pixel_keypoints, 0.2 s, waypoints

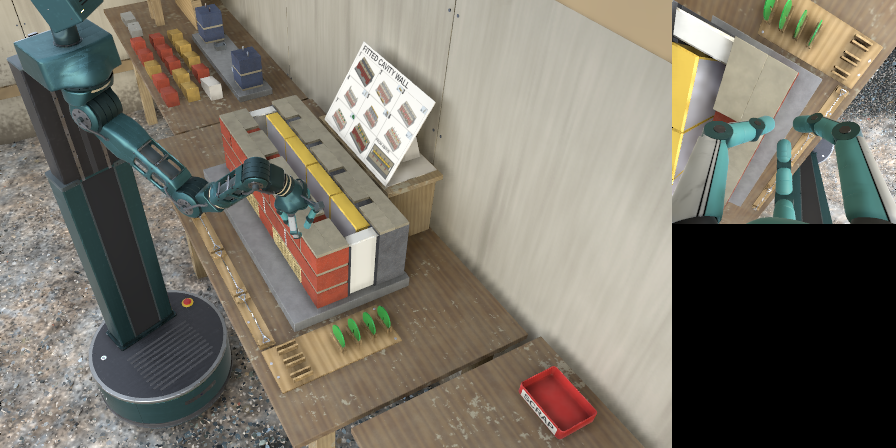R -100 11 1686, 13 70 70, -89 39 -22, 26, tips 0 -21 150, 18 11 150, -18 10 150. Base. Camera 2245, 0 -73 -68

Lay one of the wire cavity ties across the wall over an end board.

R439475499457517499437529497t500493502i506504502m493504502 B500500500
